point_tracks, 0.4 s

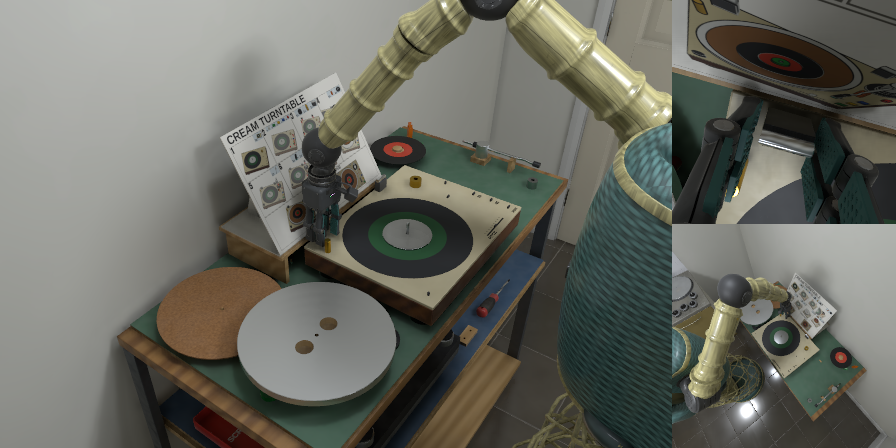R -32 16 1503, 0 79 61, 61 -49 63, 43. Base. Camera 1042, -1 -80 -60
0: (321.2, 188.5, 1.429)
1: (313.5, 236.5, 1.483)
2: (329.8, 223.5, 1.522)
base: (0.000, 0.000, 0.000)

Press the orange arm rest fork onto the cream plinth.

0: (321.1, 179.6, 1.415)
1: (313.3, 228.3, 1.469)
2: (329.7, 215.4, 1.508)
